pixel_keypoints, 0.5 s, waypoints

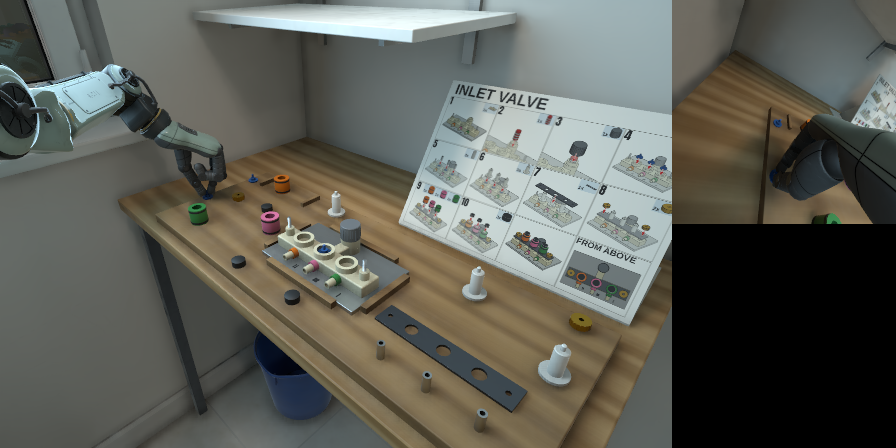R -290 -81 926, 2 86 52, 93 -21 31, 0, tips 19 46 149, 22 66 151, 8 52 88, -13 48 78. Base. Camera 448, -2 -86 -52

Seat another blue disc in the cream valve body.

R360347471t501508498i501493498m500500493r500501495 B500500500
